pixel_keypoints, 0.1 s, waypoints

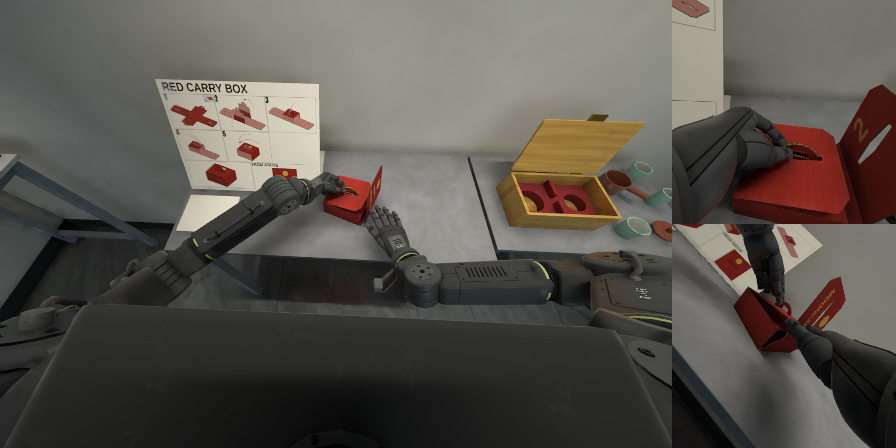R 121 45 621, -9 11 99, -21 -97 9, 25, tips 47 87 63, 23 121 81, 4 129 86, -15 121 82, -33 103 71. L 21 -90 641, 79 34 52, 0 83 -55, 0, tips 14 -47 102, 14 -62 105, 5 -38 53, -8 -36 47, -18 -35 43. Base. Camera 1377, 0 -47 -88

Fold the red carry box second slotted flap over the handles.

R557535474544545480541525479t499500500i499500500m500500500r500499500l500500500 L471426494507457498506449498t499511502i499495501m500501505r500500502l500501503 B500500500
